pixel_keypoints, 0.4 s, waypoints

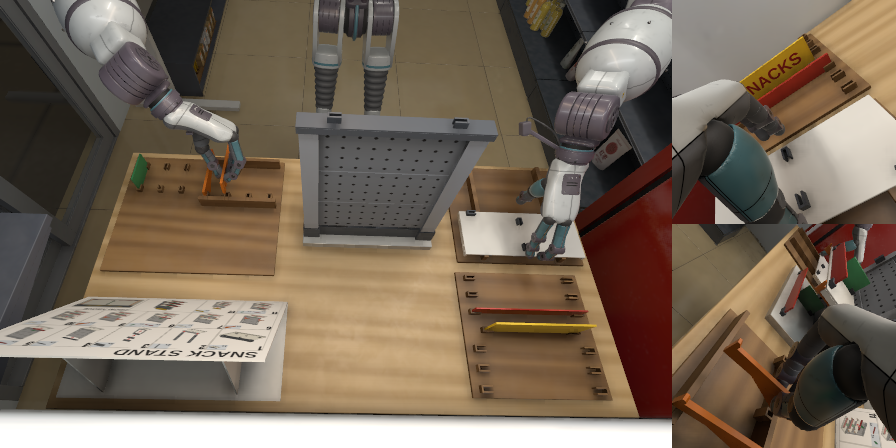R -256 -122 825, -1 74 67, 100 1 0, 1, tips 22 47 153, 30 68 155, 6 69 154. L 436 4 817, -4 47 88, 2 -88 47, 118, tips 21 13 152, 30 -123 156, 6 -129 154. Base. Camera 1639, 4 -46 -89

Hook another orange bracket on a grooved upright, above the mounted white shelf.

R414290374419378387426378387t502517494i499488496m500495498 L721458500684460502698545498t500500500i500495498m500500500 B500500500
